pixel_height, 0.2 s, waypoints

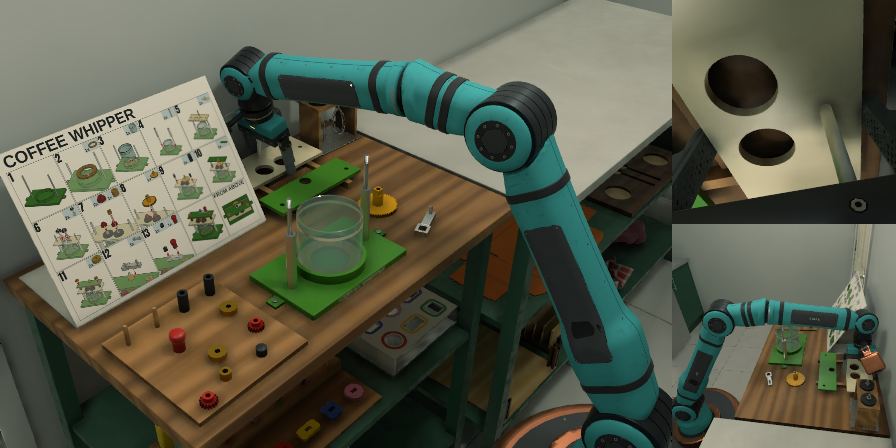R -137 821 1409, 16 97 17, -73 0 68, 104. Base. Camera 847, 0 58 82, 100 0 0

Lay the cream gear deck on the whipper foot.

R271153041500500500490 B500500500
